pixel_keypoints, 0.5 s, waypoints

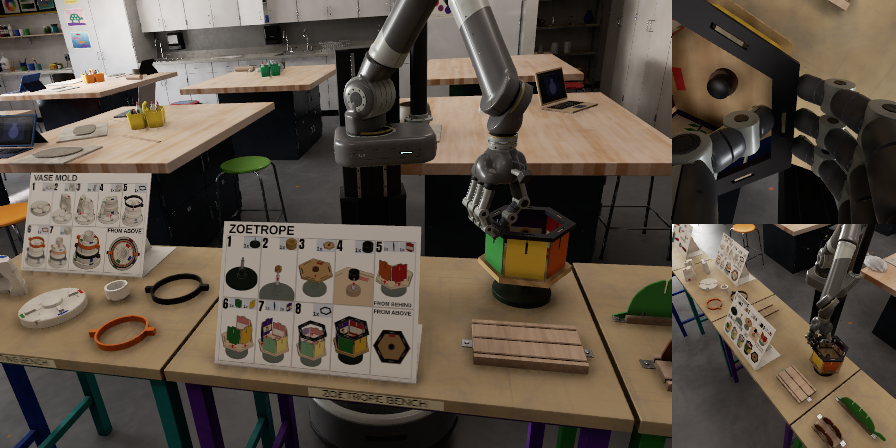R 361 -2 1114, 6 92 39, -98 12 -14, 14, tips 0 -20 175, 30 17 178, 0 18 178, -30 18 178. Base. Camera 673, -7 -91 -40

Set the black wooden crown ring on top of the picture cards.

R662422501664498500652499501t500499500i500501500m500501500r500500500 B500500500
